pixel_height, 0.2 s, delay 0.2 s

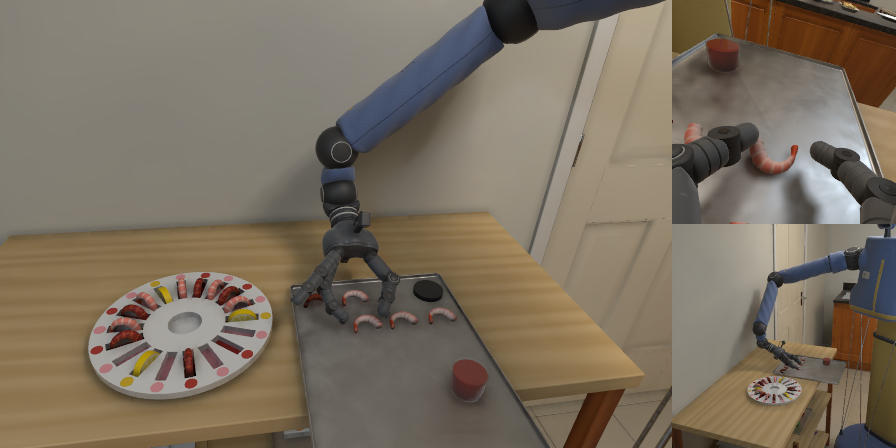R 68 522 624, 19 42 -89, -95 -16 -28, 94, tips 0 -35 175, 15 124 157, -15 37 178. Base. Camera 567, 2 49 87, 100 -3 0

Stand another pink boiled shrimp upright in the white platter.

R365309039500493500501t500500501i500502498m500500500 B500500500
